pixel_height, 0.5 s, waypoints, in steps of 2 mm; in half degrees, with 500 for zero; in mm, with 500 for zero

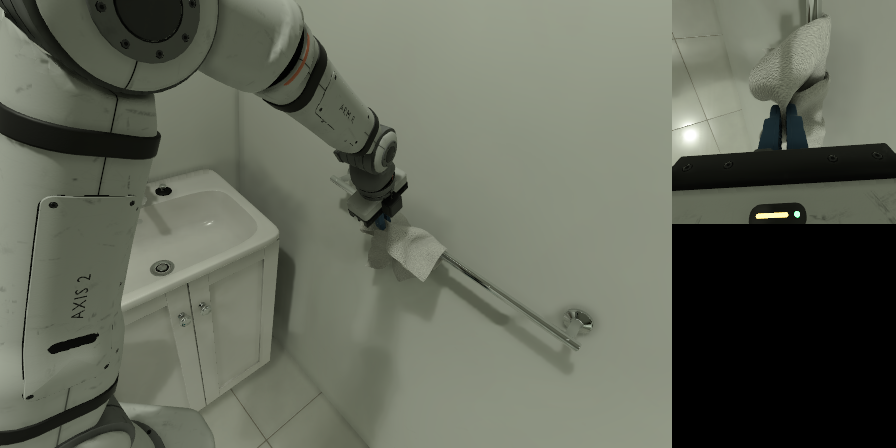R 164 417 558, 35 87 35, 63 -50 60, 5. Camera 1532, 10 62 78, 99 -16 0

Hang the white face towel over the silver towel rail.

R376242527497500502499
